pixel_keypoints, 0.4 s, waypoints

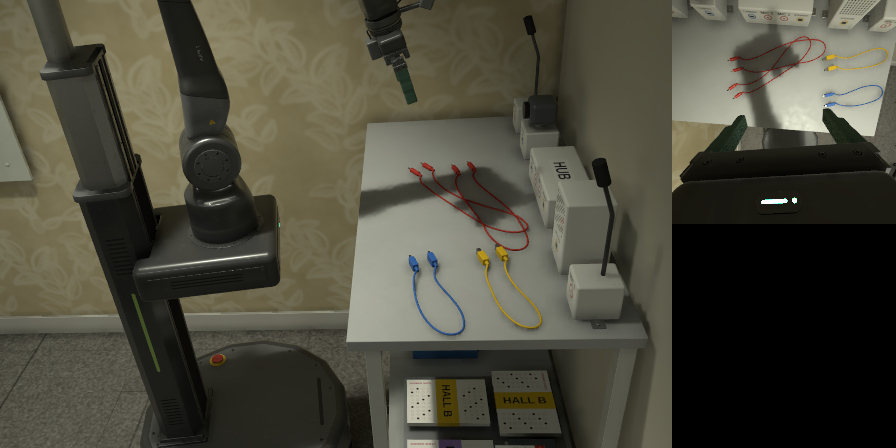R 137 -274 1341, 35 77 54, 8 55 -83, 110. Base. Camera 843, -9 -83 -55

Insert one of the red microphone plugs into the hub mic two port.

R549209501 B524581428
